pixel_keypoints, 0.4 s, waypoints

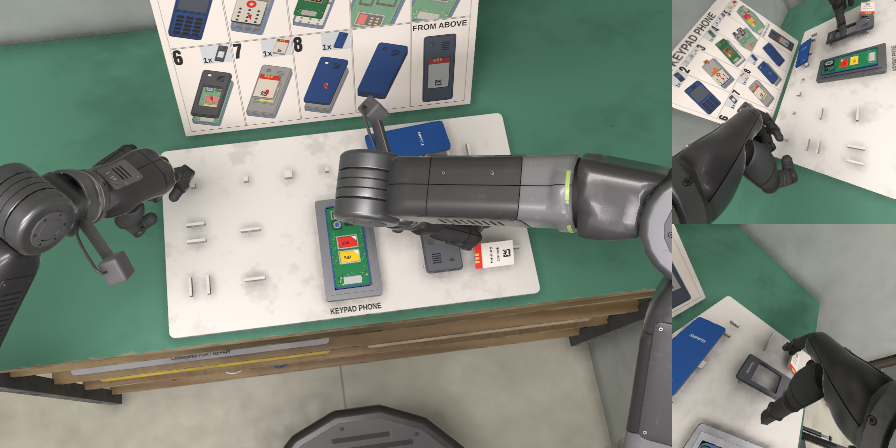R 141 -4 871, 3 30 95, 99 -13 1, 96, tips 15 -12 123, 23 102 126, 6 102 126, -10 40 66, -21 39 59. L -221 -19 854, 0 31 95, -67 70 -22, 13, tips 18 -27 107, 17 -67 108, 7 -43 74, -10 -40 66, -21 -39 59. Base. Camera 892, -1 -30 -95

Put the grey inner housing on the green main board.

R619448504566502503644487503t500511502i500492500m500492500r500500500l499500500 L301424500318492499338461500t500500500i500500500m500500500r500500500l500499500 B500500500
